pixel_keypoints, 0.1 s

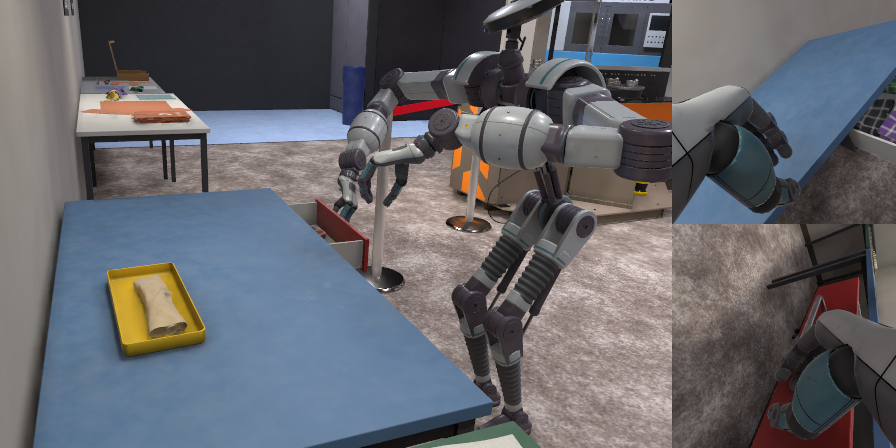R -12 -7 2122, -59 80 12, 36 40 -84, 28, tips 21 34 153, 30 82 154, 6 82 155. L 114 -71 1524, -25 91 33, 97 26 3, 28, tips 21 -34 154, 30 -82 154, 6 -82 155. Base. Camera 1433, 4 -94 -33

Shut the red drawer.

R507457495486492497490501493t500500500i500500500m500501501 L554395500548462500534456500t500500500i500500501m500500500 B500500500
